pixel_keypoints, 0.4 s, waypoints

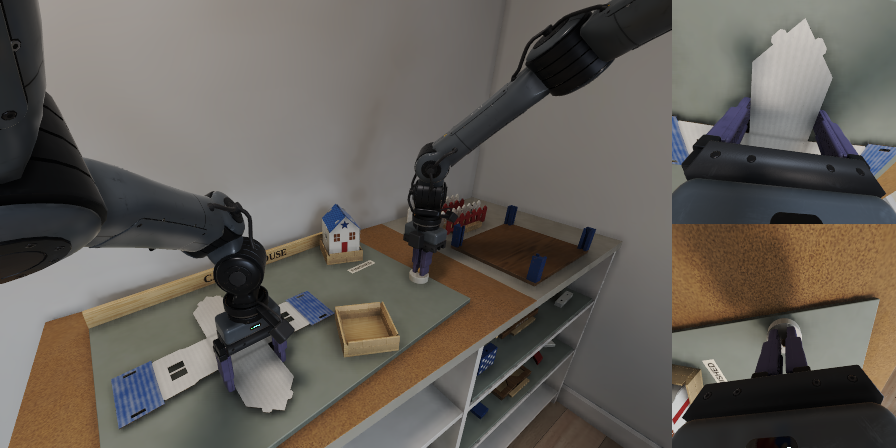R 225 118 818, 1 92 39, 64 30 -71, 11. L -143 253 550, 0 92 40, -78 25 -58, 87. Camera 476, 0 -92 -40

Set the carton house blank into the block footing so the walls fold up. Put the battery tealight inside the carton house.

R589495493580554491587559497 L410619490390724494443681488
